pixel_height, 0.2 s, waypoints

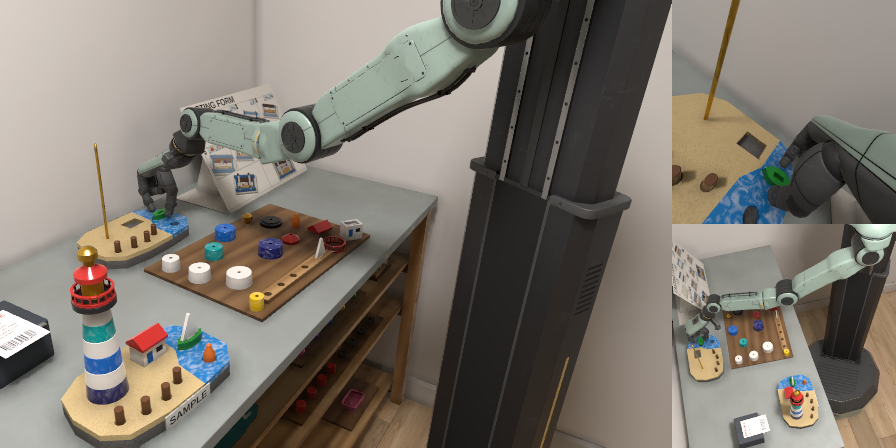R -403 579 1255, 0 100 0, -89 0 45, 19, tips 20 29 149, 20 81 150, 8 53 77, -13 51 69. Base. Camera 634, 3 43 90, 100 -6 0

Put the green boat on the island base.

R159197080500501500510t500494500i500509499m500499508r500499507 B500500500
